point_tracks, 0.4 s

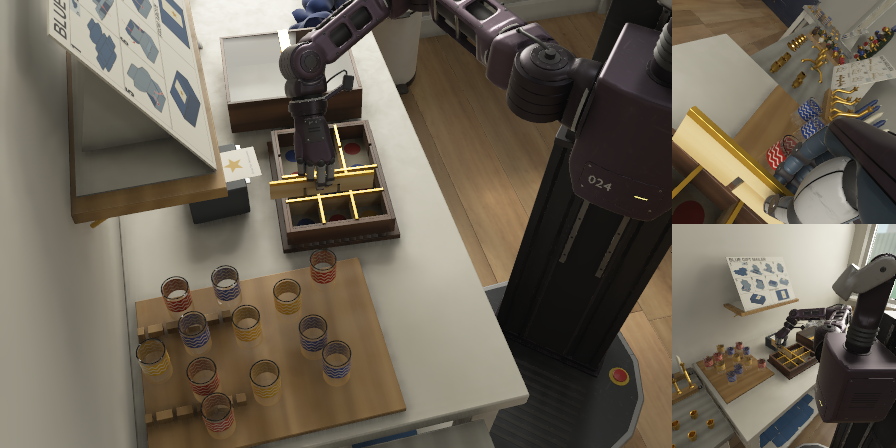R -23 -78 1282, -1 67 74, 22 72 -66, 1, tips 13 34 104, 18 48 104, 4 47 106, -8 34 56, -18 33 50. Base. Camera 1102, 0 -61 -79
0: (321.2, 124.8, 1.193)
1: (320.5, 174.0, 1.288)
2: (322.9, 182.1, 1.275)
3: (0.013, 0.034, 0.104)
4: (0.018, 0.048, 0.104)
5: (0.004, 0.047, 0.106)
6: (-0.008, 0.034, 0.056)
7: (-0.018, 0.033, 0.050)
base: (0.000, 0.000, 0.000)

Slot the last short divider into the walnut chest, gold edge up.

0: (322.5, 84.2, 1.253)
1: (321.7, 133.7, 1.349)
2: (323.8, 140.9, 1.336)
3: (0.013, 0.045, 0.099)
4: (0.018, 0.043, 0.103)
5: (0.004, 0.042, 0.103)
6: (-0.009, 0.034, 0.055)
base: (0.000, 0.000, 0.001)
